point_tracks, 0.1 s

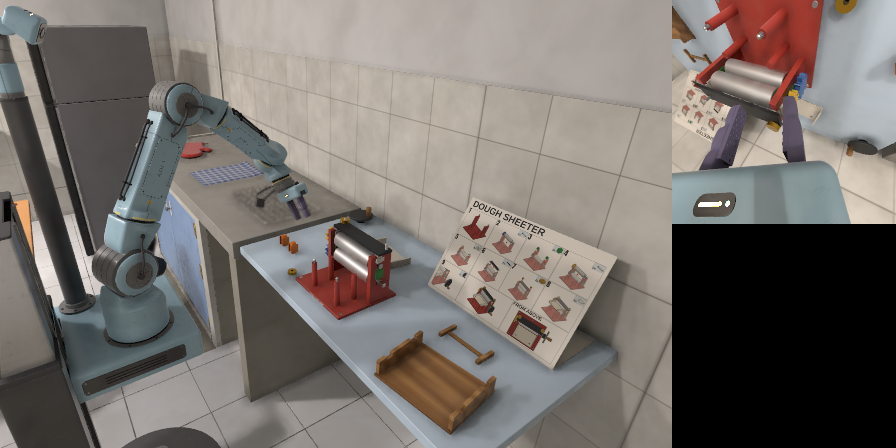R -115 -26 1300, 41 90 15, -59 13 80, 42. Base. Camera 752, 1 -90 -44
0: (280.1, 178.2, 1.281)
1: (302.4, 212.9, 1.275)
2: (291.8, 216.0, 1.324)
base: (0.000, 0.000, 0.000)

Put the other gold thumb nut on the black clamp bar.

0: (273.6, 187.1, 1.298)
1: (299.8, 218.4, 1.293)
2: (284.8, 225.8, 1.324)
